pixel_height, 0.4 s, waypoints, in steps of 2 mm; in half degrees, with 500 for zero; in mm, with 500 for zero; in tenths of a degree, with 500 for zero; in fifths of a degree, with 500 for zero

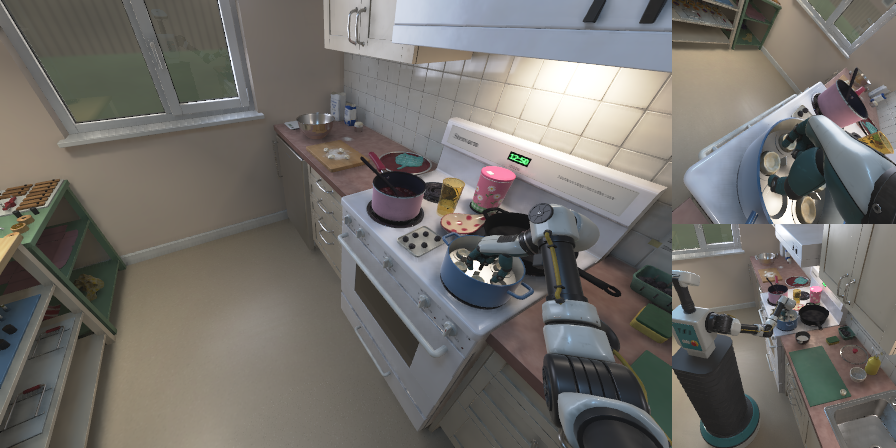R 397 543 478, 0 100 0, -73 0 68, 30, tips 15 15 124, 15 77 125, 7 44 74, -10 40 66, -21 39 59. Base. Head 2 38. Camera 1564, 0 62 79, 100 0 0

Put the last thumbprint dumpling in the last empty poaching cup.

R515263534503528492505t500497500i500504500m500500499r500500500l500500500 B500500500
